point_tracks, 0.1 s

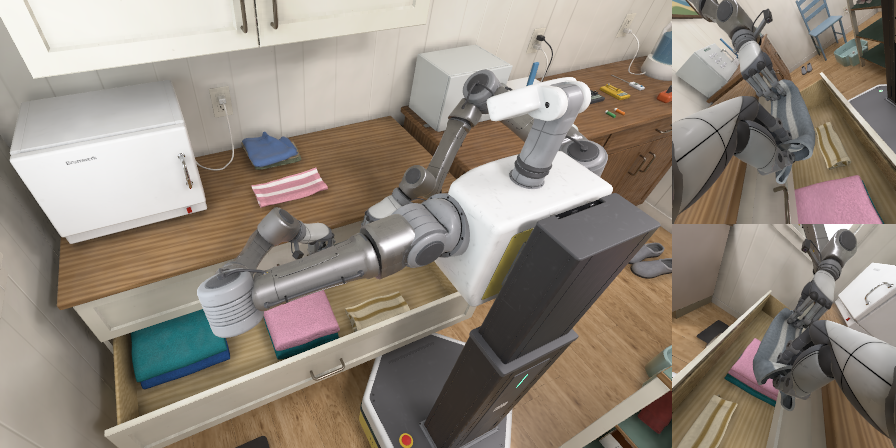R 126 45 1273, -14 73 67, -92 15 -36, 8, tips 16 37 134, 26 60 136, 6 62 135, -11 55 132. L -39 96 1217, 8 65 75, -83 47 -32, 5, tips 17 -38 134, 26 -58 136, 6 -61 136, -12 -54 131. Base. Camera 1375, 3 -71 -71
0: (382.3, 209.1, 1.192)
1: (377.9, 236.4, 1.278)
2: (370.3, 237.8, 1.268)
3: (0.016, 0.037, 0.134)
4: (0.026, 0.060, 0.136)
5: (0.006, 0.062, 0.135)
6: (-0.011, 0.055, 0.132)
10: (318.0, 229.2, 1.127)
11: (318.9, 256.1, 1.213)
12: (325.7, 252.1, 1.221)
13: (0.017, -0.038, 0.134)
14: (0.026, -0.058, 0.136)
15: (0.006, -0.061, 0.136)
16: (-0.012, -0.054, 0.131)
base: (0.000, 0.000, 0.000)

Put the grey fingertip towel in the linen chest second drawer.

0: (383.4, 217.8, 1.216)
1: (378.5, 244.2, 1.301)
2: (373.1, 245.4, 1.294)
3: (0.018, 0.050, 0.130)
4: (0.023, 0.051, 0.133)
5: (0.006, 0.058, 0.134)
6: (-0.011, 0.054, 0.131)
10: (321.7, 237.8, 1.150)
11: (322.4, 263.6, 1.237)
12: (327.8, 260.5, 1.243)
13: (0.018, -0.051, 0.130)
14: (0.024, -0.048, 0.133)
15: (0.006, -0.056, 0.134)
16: (-0.012, -0.054, 0.130)
